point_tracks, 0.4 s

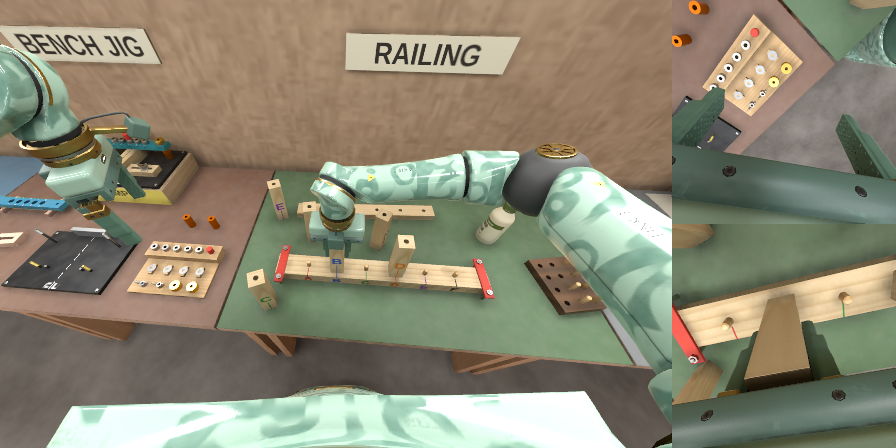R 3 67 565, 1 62 78, 100 6 -5, 35. L -360 -20 414, 0 63 77, 42 70 -57, 110. Base. Head -1 52. Camera 1417, 0 -62 -78
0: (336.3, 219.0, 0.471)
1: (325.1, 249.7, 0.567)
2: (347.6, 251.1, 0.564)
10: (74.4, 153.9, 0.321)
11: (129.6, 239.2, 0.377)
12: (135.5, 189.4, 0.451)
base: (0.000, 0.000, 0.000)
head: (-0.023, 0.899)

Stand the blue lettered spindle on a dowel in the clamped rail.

0: (336.5, 226.9, 0.492)
1: (327.6, 255.3, 0.587)
2: (345.2, 256.5, 0.585)
10: (75.1, 153.6, 0.322)
11: (129.9, 238.8, 0.378)
12: (135.8, 189.2, 0.452)
